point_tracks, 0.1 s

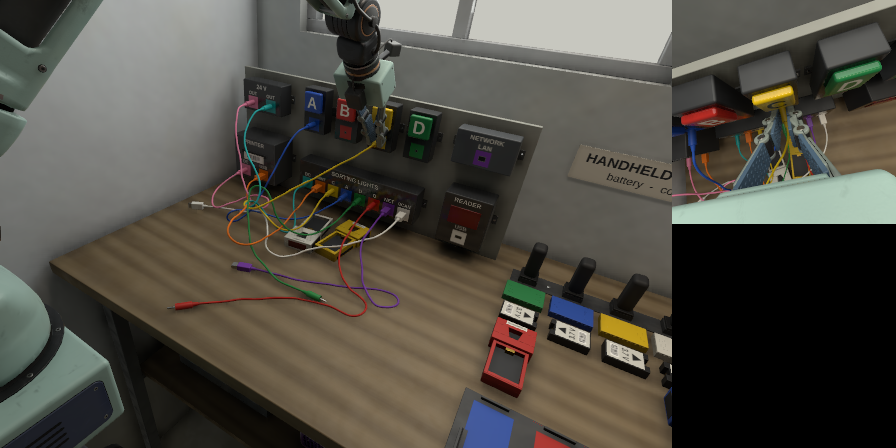R 86 -190 856, 21 49 85, 85 33 -40, 11. Base. Camera 1307, 8 -85 -52
0: (366.6, 93.2, 0.754)
1: (368.2, 134.0, 0.862)
2: (381.1, 137.4, 0.850)
base: (0.000, 0.000, 0.000)

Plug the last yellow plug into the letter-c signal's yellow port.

0: (366.6, 94.1, 0.756)
1: (365.9, 134.3, 0.865)
2: (383.2, 138.9, 0.848)
